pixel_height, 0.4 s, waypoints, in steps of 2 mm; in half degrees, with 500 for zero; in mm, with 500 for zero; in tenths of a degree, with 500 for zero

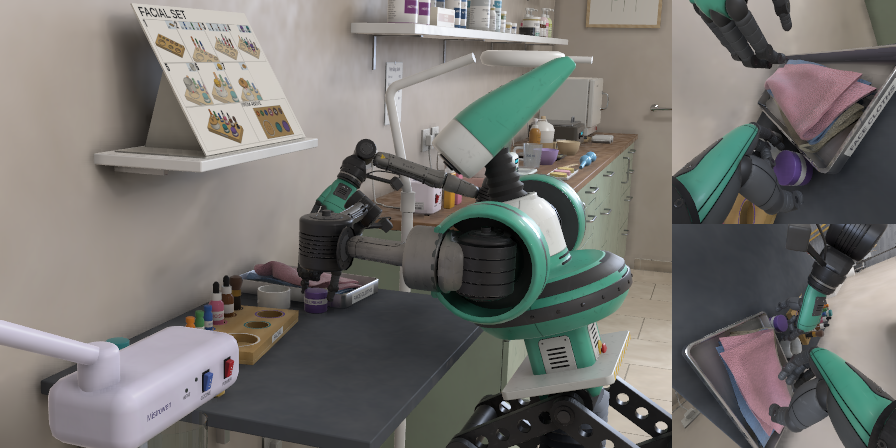R -14 436 2147, -37 89 27, -27 18 -95, 36, tips 15 21 124, 21 72 125, 4 73 125, -12 72 122, -27 75 109. L -30 520 1974, -15 98 -15, 70 0 -71, 43, tips 15 -7 124, 15 -87 125, 7 -44 74, -10 -40 66, -22 -39 60. Base. Camera 1343, 0 18 98, 100 -2 0

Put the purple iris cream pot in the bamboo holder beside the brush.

R325237454500500500501t500499500i500500500m500500500r500500500l500500500 L316291412500500500487t500493500i500510500m500500500r500500500l501500500 B500500500
